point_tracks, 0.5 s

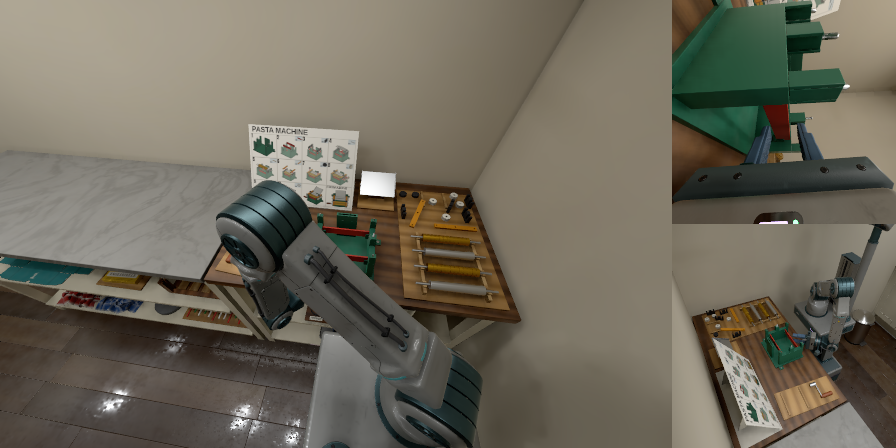R 13 112 672, 74 -49 47, 1 -69 -73, 37. Base. Camera 657, 0 -66 -75
0: (307.4, 285.0, 0.616)
1: (339.0, 265.6, 0.693)
2: (339.4, 254.9, 0.652)
base: (0.000, 0.000, 0.000)

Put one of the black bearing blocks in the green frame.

0: (311.4, 260.8, 0.563)
1: (344.6, 248.6, 0.648)
2: (348.7, 235.4, 0.609)
